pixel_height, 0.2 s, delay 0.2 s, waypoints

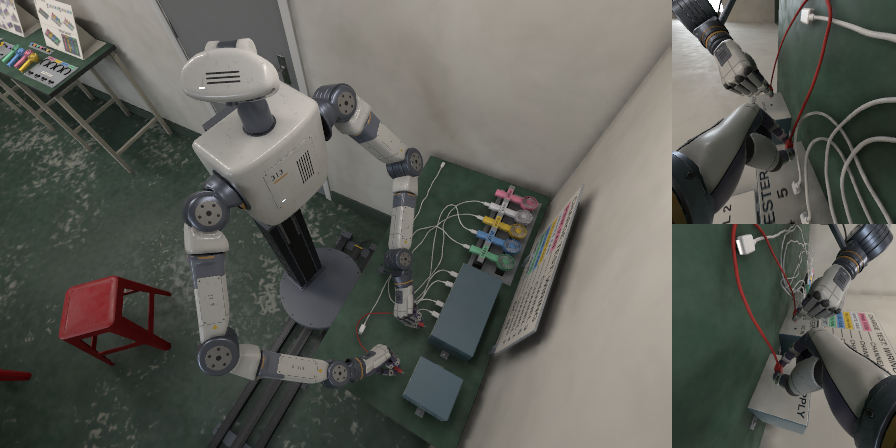R 53 1161 149, 69 64 -34, 48 -5 88, 1, tips 16 35 124, 17 57 126, 6 45 62, -10 43 56, -22 42 51. L 137 1163 286, 62 65 -45, 55 4 83, 1, tips 16 -35 124, 16 -57 126, 7 -45 62, -10 -43 56, -22 -42 51. Base. Camera 1214, -10 86 50, 99 11 0

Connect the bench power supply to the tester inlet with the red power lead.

R398368053504503497499t501514496i502486495m500500500r500500499l500500500 L420323051495496503499t502485495i502514495r500500500l501501501 B500500500
